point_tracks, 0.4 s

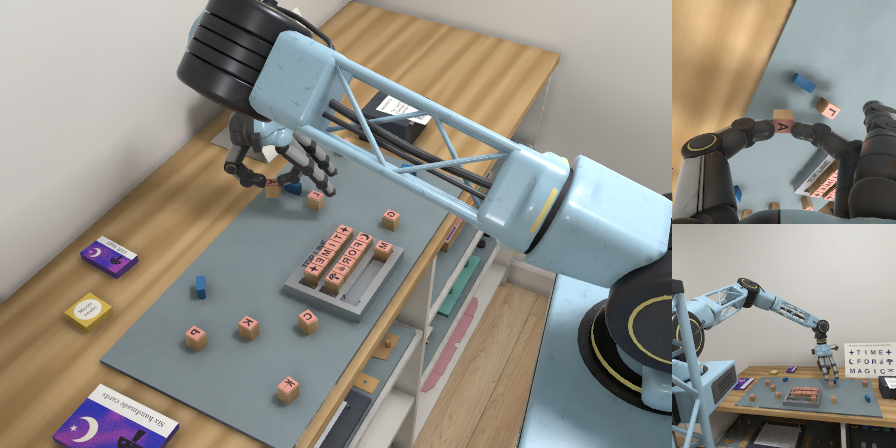R -119 -76 1457, 10 74 66, 99 -4 -11, 18, tips 0 -23 158, 30 108 169, 0 18 160, -30 109 169. Base. Camera 996, 0 -74 -67
0: (261.3, 130.1, 1.377)
1: (261.9, 182.9, 1.459)
2: (282.0, 181.9, 1.455)
3: (0.000, -0.023, 0.158)
4: (0.030, 0.108, 0.169)
5: (0.000, 0.018, 0.160)
6: (-0.030, 0.109, 0.169)
base: (0.000, 0.000, 0.000)

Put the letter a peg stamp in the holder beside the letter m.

0: (284.8, 138.7, 1.327)
1: (289.8, 192.3, 1.408)
2: (300.6, 186.3, 1.416)
3: (0.000, -0.021, 0.157)
4: (0.030, 0.105, 0.171)
5: (0.000, 0.015, 0.158)
6: (-0.030, 0.106, 0.170)
